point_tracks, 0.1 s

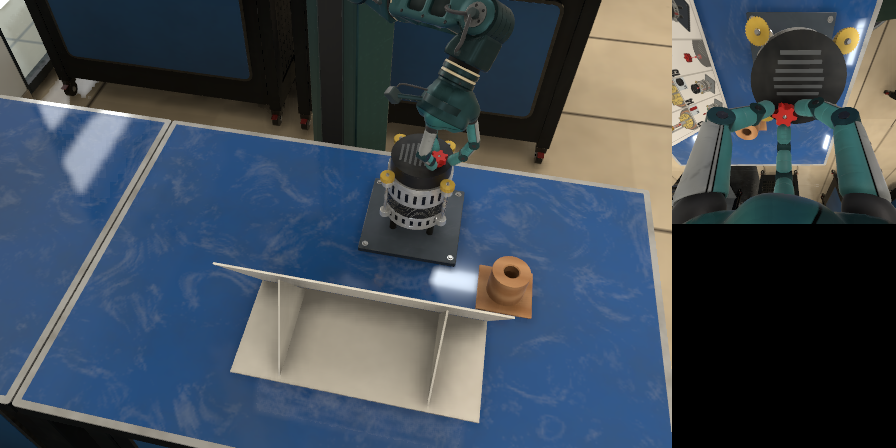R 182 -119 1081, 1 62 78, 68 -58 45, 28, tips 0 -22 152, 20 12 152, -19 11 152. Base. Camera 981, -1 -63 -78
0: (448.3, 101.3, 0.987)
1: (431.0, 162.2, 1.070)
2: (447.6, 147.5, 1.092)
3: (0.000, -0.022, 0.152)
4: (0.020, 0.012, 0.152)
5: (-0.019, 0.011, 0.152)
base: (0.000, 0.000, 0.000)

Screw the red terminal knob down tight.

0: (448.0, 101.1, 0.987)
1: (436.7, 164.1, 1.066)
2: (441.0, 145.3, 1.095)
3: (0.000, -0.022, 0.151)
4: (0.020, 0.011, 0.152)
5: (-0.018, 0.011, 0.152)
